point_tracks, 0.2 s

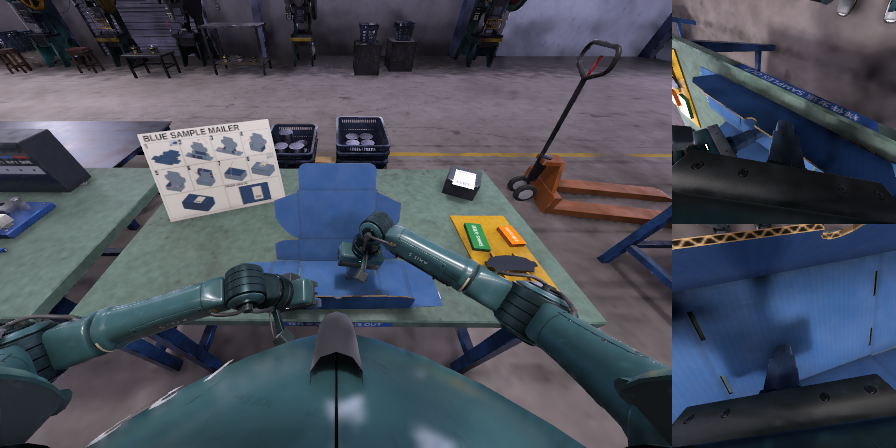R 39 148 651, -25 67 70, -97 -15 -21, 0. L -48 188 533, 49 41 77, -87 32 38, 0. Base. Head 0 46. Camera 585, 0 -70 -72
0: (362.3, 249.7, 0.568)
1: (351.6, 274.3, 0.653)
2: (345.0, 273.6, 0.649)
10: (280.6, 293.9, 0.440)
11: (311.2, 302.9, 0.537)
12: (318.2, 301.3, 0.529)
base: (0.000, 0.000, 0.000)
head: (0.001, 0.802)

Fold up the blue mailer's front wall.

0: (362.0, 253.2, 0.577)
1: (351.8, 277.4, 0.662)
2: (345.3, 276.8, 0.658)
10: (285.1, 282.9, 0.462)
11: (313.7, 293.2, 0.559)
12: (320.5, 291.5, 0.551)
